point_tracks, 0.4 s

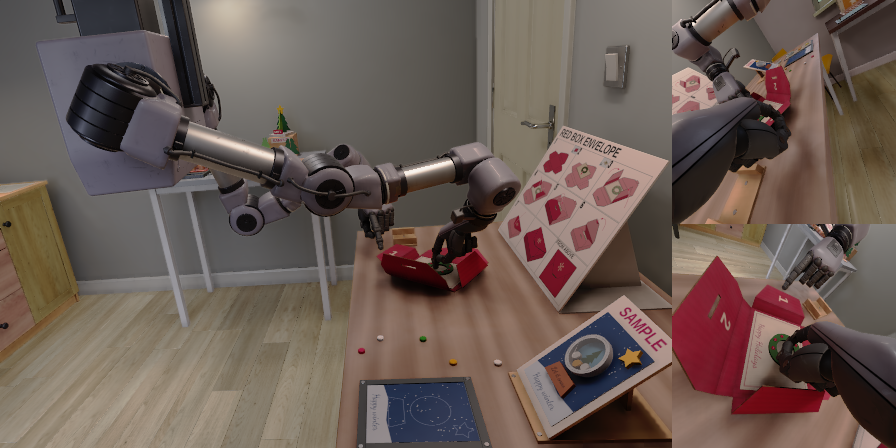R 258 99 971, 10 97 24, -41 -17 90, 0, tips 33 78 95, 26 106 123, 5 40 64, -11 38 59, -27 36 55. L 98 48 1160, 12 99 12, -34 -7 94, 0, tips 32 -78 94, 26 -110 121, 5 -40 64, -11 -37 59, -27 -36 55. Base. Camera 456, -10 -94 -33
0: (452.7, 215.1, 0.943)
1: (458.2, 270.5, 0.962)
2: (452.2, 268.1, 0.980)
3: (0.033, 0.078, 0.095)
4: (0.026, 0.106, 0.123)
5: (0.005, 0.040, 0.064)
6: (-0.011, 0.038, 0.059)
7: (-0.027, 0.036, 0.055)
10: (368.1, 195.2, 1.146)
11: (371.5, 241.2, 1.170)
12: (374.7, 242.1, 1.151)
13: (0.032, -0.078, 0.094)
14: (0.026, -0.110, 0.121)
15: (0.005, -0.040, 0.064)
16: (-0.011, -0.037, 0.059)
17: (-0.027, -0.036, 0.055)
base: (0.000, 0.000, 0.000)

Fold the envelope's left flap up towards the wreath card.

0: (450.0, 208.2, 0.945)
1: (456.7, 264.0, 0.960)
2: (450.7, 261.9, 0.979)
4: (0.025, 0.096, 0.125)
10: (366.5, 203.2, 1.158)
11: (369.8, 248.6, 1.181)
12: (373.0, 249.5, 1.162)
14: (0.027, -0.110, 0.122)
15: (0.005, -0.041, 0.064)
17: (-0.027, -0.037, 0.055)
